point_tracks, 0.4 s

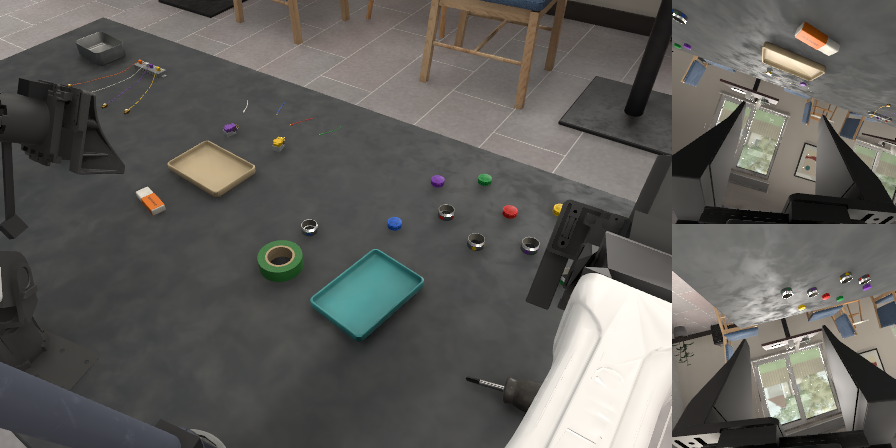R 253 86 577, 28 -2 96, -90 -34 26, 75. L -323 -84 787, 60 -1 80, -77 -27 57, 75. Camera 580, -4 -74 -67
0: (607.0, 332.7, 0.462)
1: (635.5, 326.9, 0.565)
2: (539.4, 290.8, 0.589)
10: (7.5, 154.1, 0.691)
11: (81.7, 154.7, 0.815)
12: (119.2, 169.0, 0.760)

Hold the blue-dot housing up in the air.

0: (603.3, 332.2, 0.465)
1: (611.5, 324.2, 0.574)
2: (547.6, 297.5, 0.589)
10: (13.1, 151.3, 0.694)
11: (92.0, 157.6, 0.810)
12: (117.7, 166.8, 0.771)
